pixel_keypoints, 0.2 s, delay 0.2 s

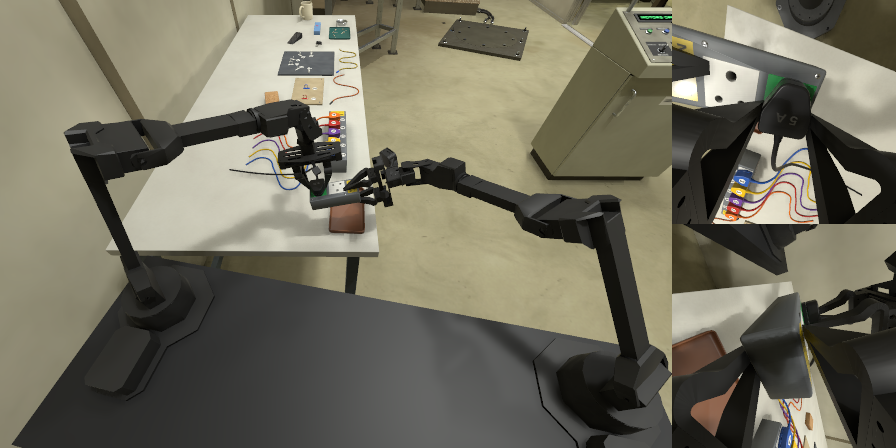R 36 -82 751, -95 24 19, -30 -60 -74, 36. L -49 -104 747, 14 62 77, -99 14 7, 39. Camera 1500, 0 -62 -78

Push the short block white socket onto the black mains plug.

R558434502515462499511445510 L470382500472441500490436501
